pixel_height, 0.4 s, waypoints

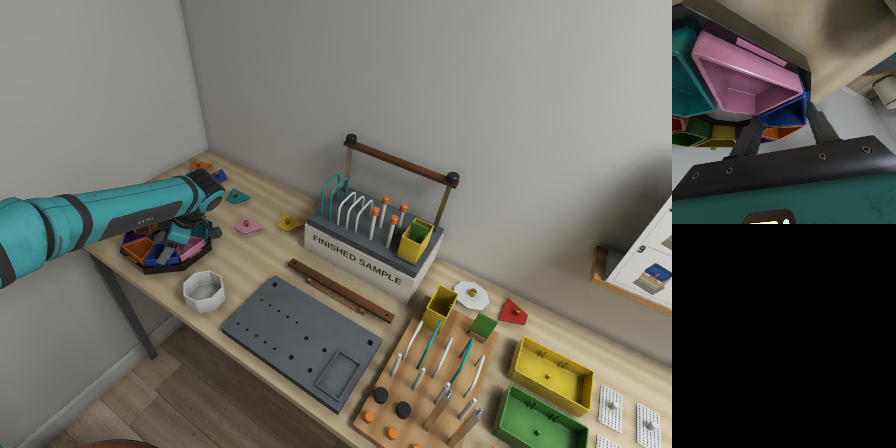R -402 716 642, -55 83 -12, 20 0 -98, 58. Base. Camera 764, 5 68 73, 100 -7 0

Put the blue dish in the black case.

R163249046500500500513
